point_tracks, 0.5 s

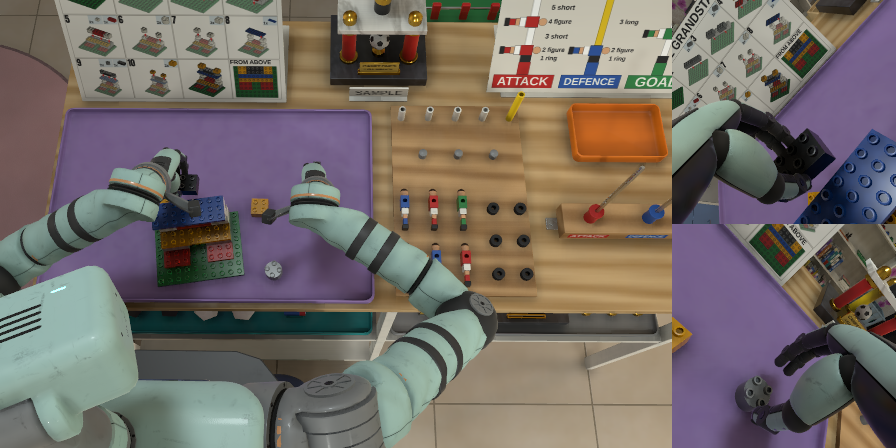R -44 -57 1187, -1 35 94, 4 -94 35, 44, tips 13 11 104, 20 67 105, 5 68 105. L -274 -74 1111, 0 33 94, -2 94 -33, 26, tips 13 -19 104, 20 -58 105, 6 -58 105. Base. Camera 1949, 0 -35 -94
0: (309.5, 164.8, 1.074)
1: (310.3, 208.5, 1.176)
2: (312.0, 177.0, 1.198)
3: (0.013, 0.011, 0.104)
4: (0.020, 0.067, 0.105)
5: (0.005, 0.068, 0.105)
10: (159.9, 150.7, 0.998)
11: (176.6, 193.2, 1.103)
12: (179.3, 168.7, 1.119)
13: (0.013, -0.019, 0.104)
14: (0.020, -0.058, 0.105)
15: (0.006, -0.058, 0.105)
base: (0.000, 0.000, 0.000)

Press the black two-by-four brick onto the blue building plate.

0: (309.7, 164.9, 1.074)
1: (310.4, 208.7, 1.175)
2: (312.1, 177.0, 1.198)
4: (0.020, 0.068, 0.105)
10: (166.8, 173.5, 0.993)
11: (184.4, 210.4, 1.101)
12: (183.6, 193.6, 1.112)
13: (0.014, -0.036, 0.100)
14: (0.019, -0.050, 0.103)
15: (0.005, -0.050, 0.102)
